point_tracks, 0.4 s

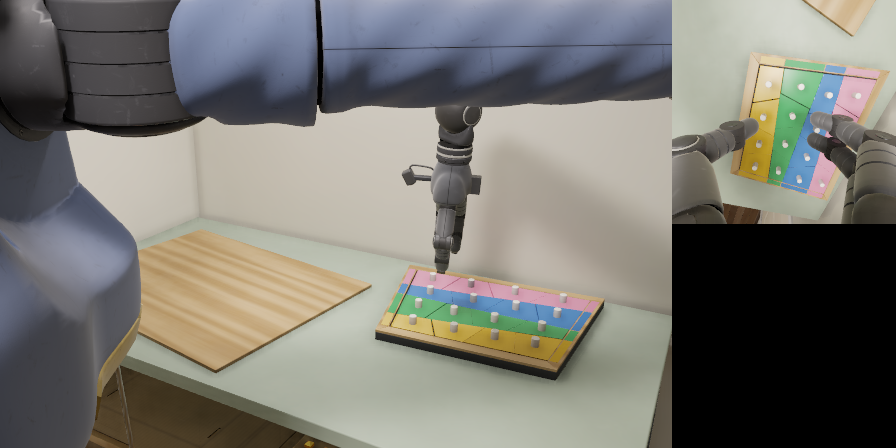R 196 54 1195, -2 92 39, 25 -37 89, 64, tips 0 -44 170, 15 42 172, -15 42 172. Base. Camera 600, 0 -94 -33
0: (449.6, 190.6, 1.148)
1: (441.1, 263.0, 1.157)
2: (445.8, 243.8, 1.232)
3: (0.000, -0.044, 0.170)
4: (0.015, 0.042, 0.172)
5: (-0.015, 0.042, 0.172)
base: (0.000, 0.000, 0.000)

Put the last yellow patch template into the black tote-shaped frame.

done
